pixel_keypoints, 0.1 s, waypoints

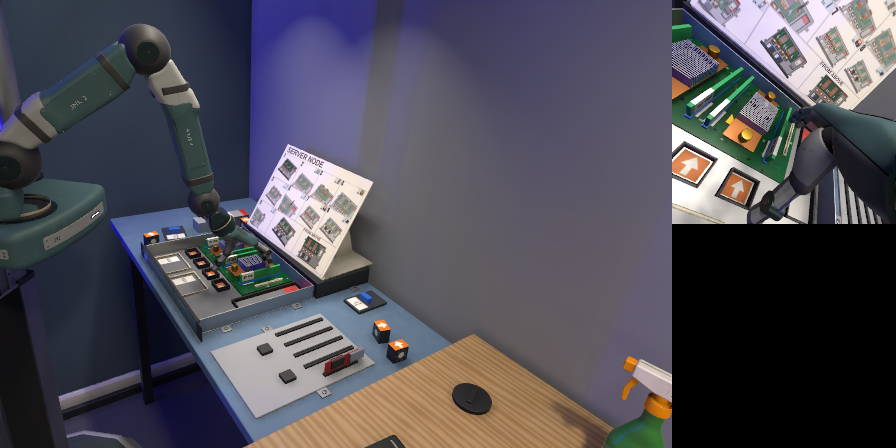R -262 120 1257, -15 92 37, 86 -6 50, 96, tips 15 -27 115, 21 120 115, 4 121 117. Base. Camera 1548, 9 -91 -40

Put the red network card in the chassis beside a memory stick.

R408499497384562497425555497t499499499i500500500m500500500 B500500500
